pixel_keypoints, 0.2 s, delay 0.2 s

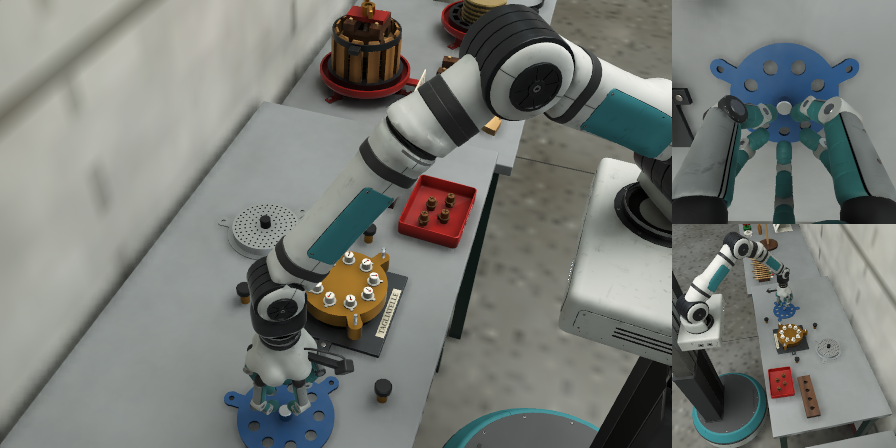R -81 263 1070, -1 72 70, -96 19 -21, 33, tips 0 -25 146, 24 -8 146, 15 20 146, -14 20 146, -23 -8 146. Base. Camera 1010, 2 -72 -69

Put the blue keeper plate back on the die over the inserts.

R444686507466746506430760505t500500500i500500500m500500500r500500500l500500500 B500500500
